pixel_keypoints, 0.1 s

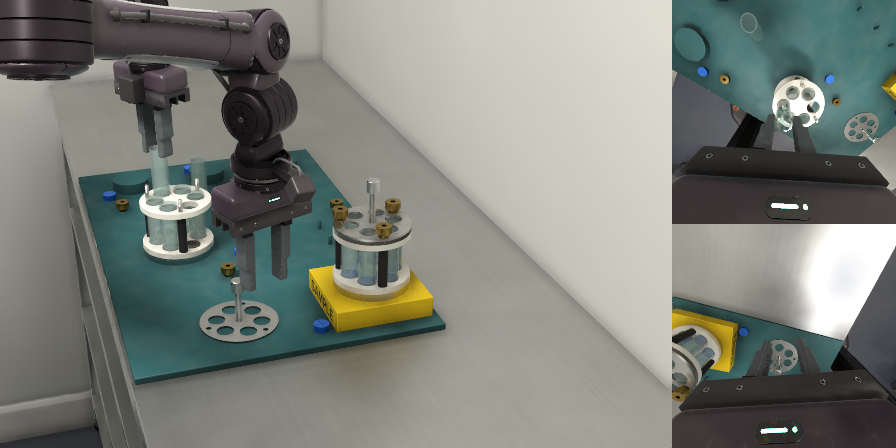R -86 59 1275, -1 90 44, -78 27 -56, 35. L -259 -113 1542, 2 90 42, 75 27 -61, 25. Base. Camera 748, 0 -90 -44

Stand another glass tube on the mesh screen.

R425436500 L315271501330393503314385500 B500500500
